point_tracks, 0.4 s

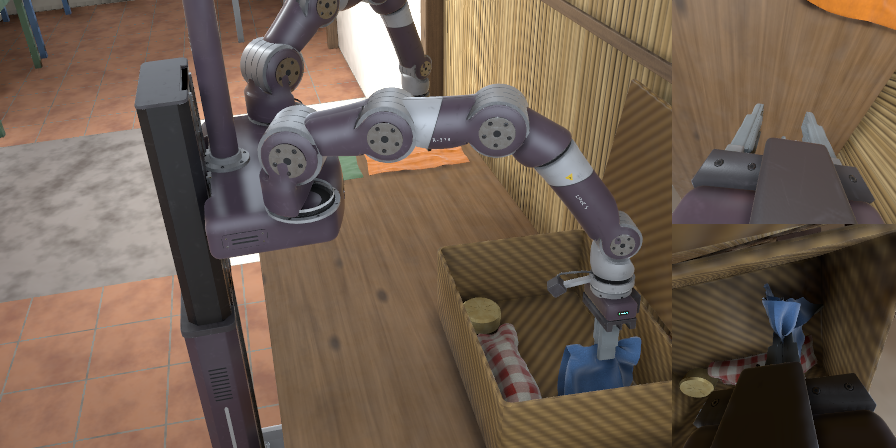R 462 217 1202, 9 89 44, 10 43 -90, 3. L 212 -204 1848, 7 84 54, 98 -15 11, 56. Base. Camera 1011, -8 -84 -54
0: (609.4, 289.7, 1.148)
1: (600.5, 345.1, 1.212)
2: (606.4, 353.0, 1.191)
10: (414.8, 103.6, 1.784)
11: (429.0, 143.8, 1.853)
12: (401.0, 147.9, 1.844)
base: (0.000, 0.000, 0.000)

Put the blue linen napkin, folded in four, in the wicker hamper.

0: (598.3, 284.8, 1.188)
1: (593.2, 342.7, 1.242)
2: (599.1, 349.6, 1.219)
10: (414.6, 103.6, 1.784)
11: (428.9, 143.8, 1.853)
12: (400.9, 147.9, 1.844)
